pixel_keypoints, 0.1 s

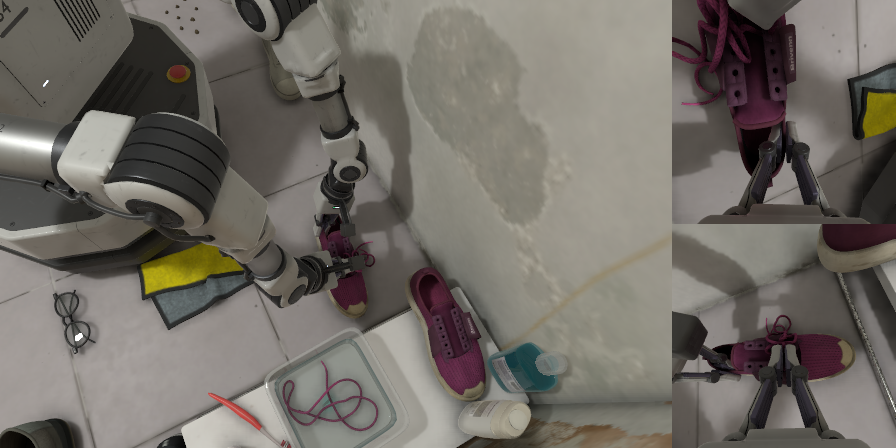R 17 88 880, 49 -2 87, 26 96 -12, 2. L -34 11 961, -27 60 75, -93 3 -36, 4. Camera 947, 5 -40 -91

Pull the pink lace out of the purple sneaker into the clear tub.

R478573501507557501509567501 L497456512479508512486508509
